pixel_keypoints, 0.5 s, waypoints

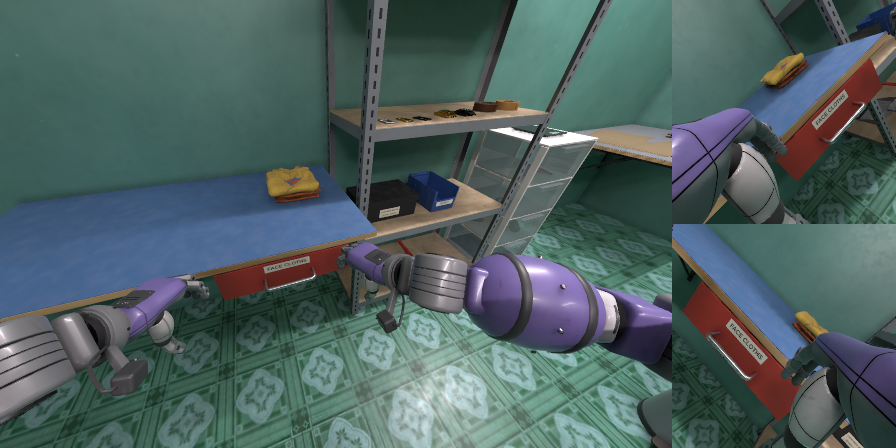R 43 124 503, -12 57 81, -59 -70 41, 75, tips 15 2 124, 21 92 126, 4 92 125, -13 92 122. L -259 168 398, 0 64 77, -1 77 -64, 75, tips 15 -2 125, 21 -91 125, 4 -92 126, -13 -92 122. Base. Head -17 36. Camera 1202, 0 -81 -58

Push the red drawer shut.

done
